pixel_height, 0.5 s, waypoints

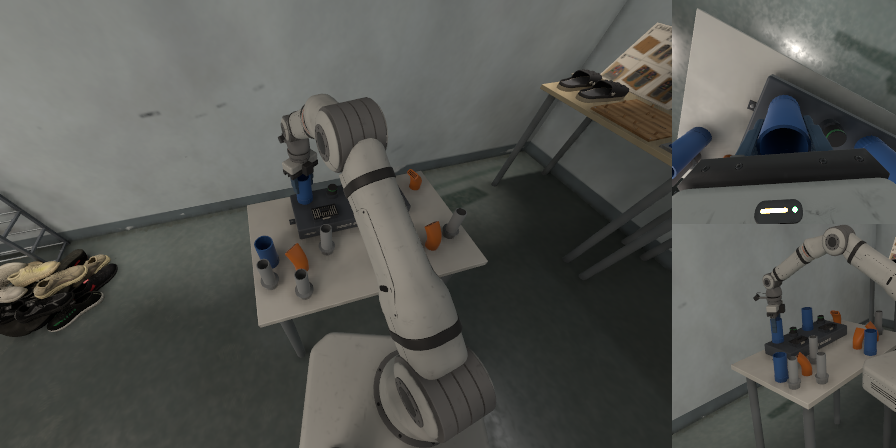R -114 624 660, 0 100 0, 68 0 73, 54. Base. Camera 753, 0 79 62, 100 0 0

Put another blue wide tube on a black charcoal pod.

R303185127499625500491 B500500500
